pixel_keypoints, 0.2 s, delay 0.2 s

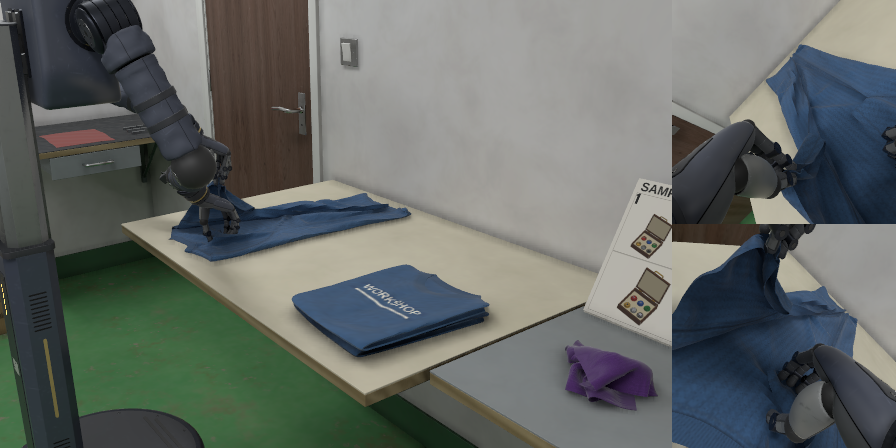R -318 29 2014, 5 94 35, 70 -28 66, 40, tips 15 20 124, 21 76 125, 4 75 125, -12 70 122, -28 73 109. L -333 -127 2131, 3 94 33, -92 16 -37, 0, tips 15 -38 126, 22 -51 126, 3 -51 126, -13 -47 122, -28 -49 109. Base. Camera 1489, -2 -95 -32

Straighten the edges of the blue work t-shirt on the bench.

R378441497371509496392499498t500495500i500502500m500503500r500508500l500508500 L380371500379433499388432501t503475491i498513495m501506498r500499500l500500500 B500500500
